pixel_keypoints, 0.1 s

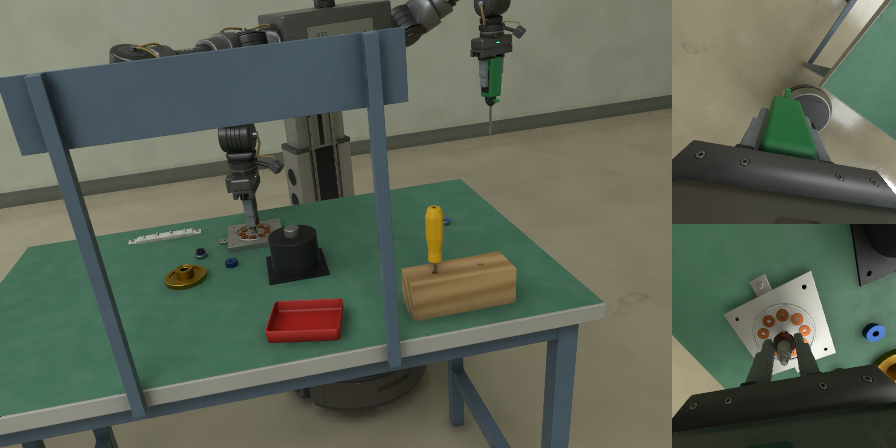R -203 -12 1376, 11 91 40, -3 41 -91, 29. L 435 -401 1585, 10 91 41, -86 28 -42, 42. Base. Camera 575, -10 -91 -41

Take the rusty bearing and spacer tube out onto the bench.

R407419499413484495419492504 L653219500646287501659282498 B500500500
